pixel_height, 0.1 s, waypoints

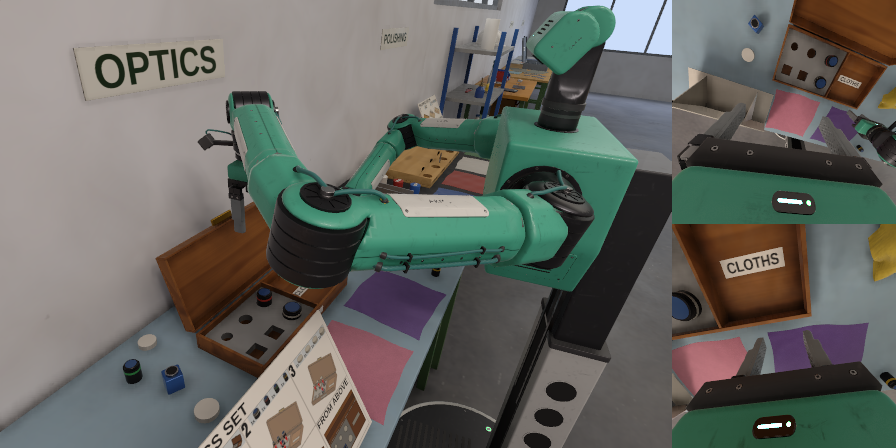R 68 703 1038, -2 100 0, 46 0 89, 56. L -143 393 740, 0 100 0, 32 0 95, 110. Base. Camera 829, 3 48 88, 100 -6 0

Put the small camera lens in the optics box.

R363259120500500499500 L254212437500500500500
